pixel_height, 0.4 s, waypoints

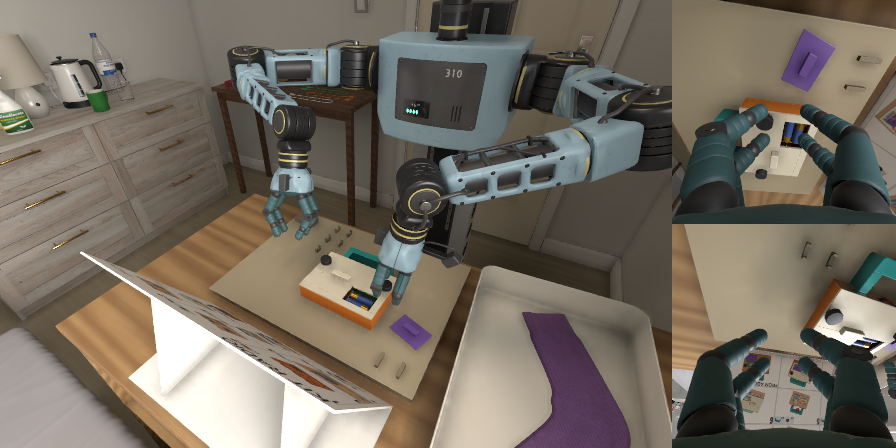R -115 440 586, -10 93 -36, 96 -1 -27, 33, tips 18 -25 131, 19 25 131, -19 24 131, -19 -24 131. L 83 473 446, -13 99 8, -43 1 -90, 33, tips 19 24 131, 19 -24 131, -19 -24 131, -19 24 131. Base. Camera 563, -3 59 81, 100 4 0

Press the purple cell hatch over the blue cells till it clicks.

R272222123500499501499t500500500i500500500m500500500r500500500 L406305072508548512501t500500500i500500500m500501500r500500500 B500500500
